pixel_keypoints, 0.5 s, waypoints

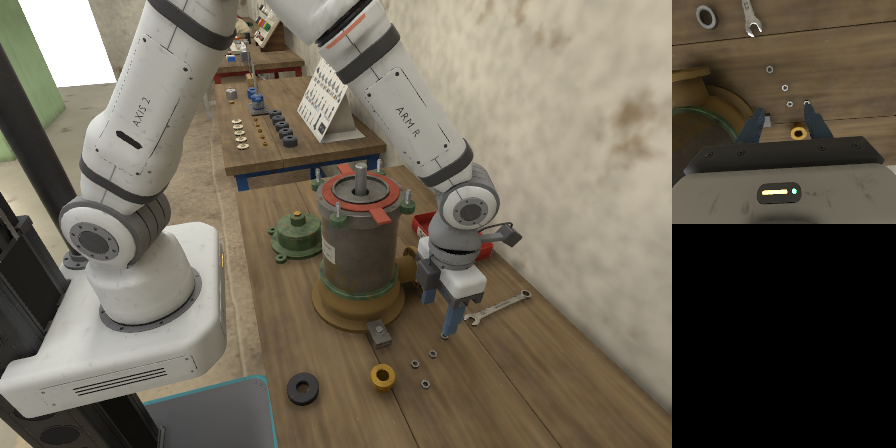R 169 144 592, 2 81 59, 30 56 -77, 57. Base. Camera 582, -2 -82 -58

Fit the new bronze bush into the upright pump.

R558605431541656441563718434
